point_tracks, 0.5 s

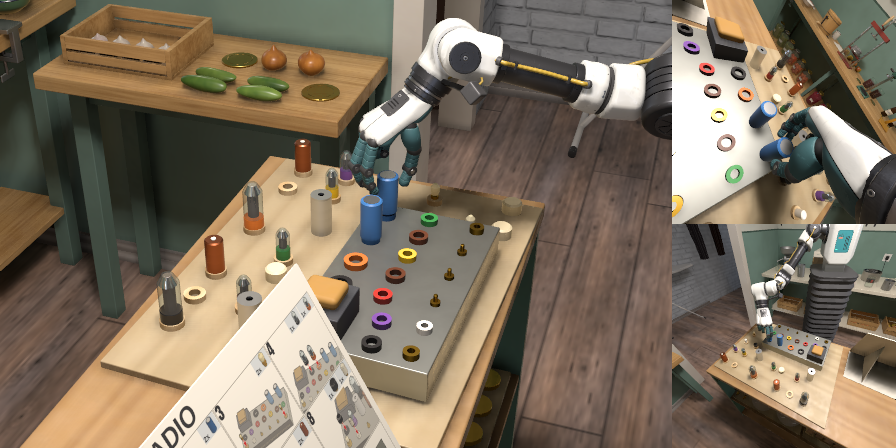R 77 -63 1518, 0 84 54, -94 19 -29, 36, tips 15 21 124, 23 72 126, 6 72 125, -10 40 66, -21 39 59. Base. Camera 882, 0 -85 -53
0: (389.2, 107.9, 1.453)
1: (404.4, 177.3, 1.526)
2: (369.5, 183.9, 1.510)
3: (0.015, 0.021, 0.124)
4: (0.023, 0.072, 0.126)
5: (0.006, 0.072, 0.125)
6: (-0.010, 0.040, 0.066)
7: (-0.021, 0.039, 0.059)
base: (0.000, 0.000, 0.000)

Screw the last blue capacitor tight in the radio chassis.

0: (387.5, 106.9, 1.455)
1: (391.1, 173.1, 1.537)
2: (379.3, 187.2, 1.501)
3: (0.015, 0.026, 0.124)
4: (0.023, 0.067, 0.125)
5: (0.006, 0.068, 0.125)
7: (-0.021, 0.039, 0.058)
